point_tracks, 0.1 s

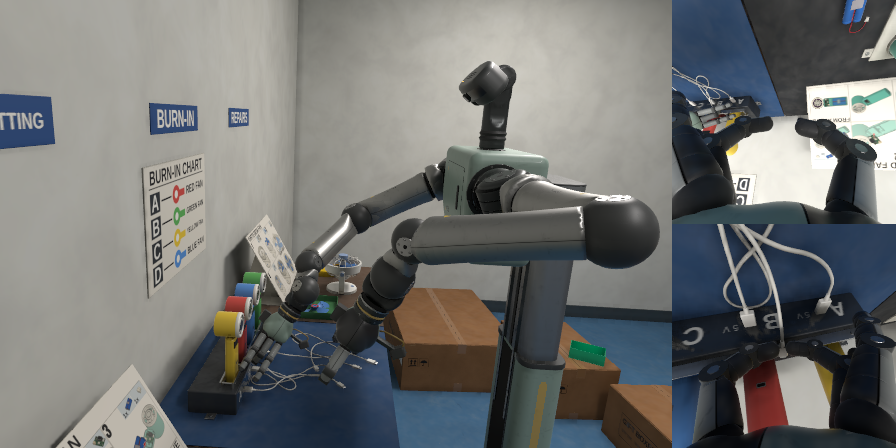R -221 367 1252, -59 81 -2, 8 3 -100, 6, tips 0 -14 129, 23 82 144, 0 10 131, -23 85 142. L -14 279 879, -48 81 33, -30 21 -93, 23, tips 0 21 129, 23 -102 129, 0 -19 131, -23 -101 131. Base. Camera 724, 5 -97 -23
0: (279.2, 323.8, 1.254)
1: (253.0, 358.5, 1.265)
2: (252.0, 361.7, 1.239)
3: (0.000, -0.014, 0.129)
4: (0.023, 0.082, 0.144)
5: (0.000, 0.010, 0.131)
6: (-0.023, 0.085, 0.142)
10: (359.0, 324.0, 0.839)
11: (323.8, 377.1, 0.860)
12: (330.8, 365.7, 0.899)
13: (0.000, 0.021, 0.129)
14: (0.023, -0.102, 0.129)
15: (0.000, -0.019, 0.131)
16: (-0.023, -0.101, 0.131)
base: (0.000, 0.000, 0.000)

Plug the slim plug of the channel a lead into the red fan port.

0: (279.2, 323.8, 1.254)
1: (252.9, 358.9, 1.262)
2: (252.1, 361.3, 1.242)
3: (0.000, -0.006, 0.124)
4: (0.023, 0.081, 0.144)
5: (0.000, -0.002, 0.124)
6: (-0.023, 0.086, 0.141)
10: (359.1, 323.9, 0.840)
11: (323.8, 377.0, 0.860)
12: (330.8, 365.6, 0.899)
14: (0.023, -0.102, 0.130)
15: (0.000, -0.019, 0.130)
16: (-0.023, -0.103, 0.128)
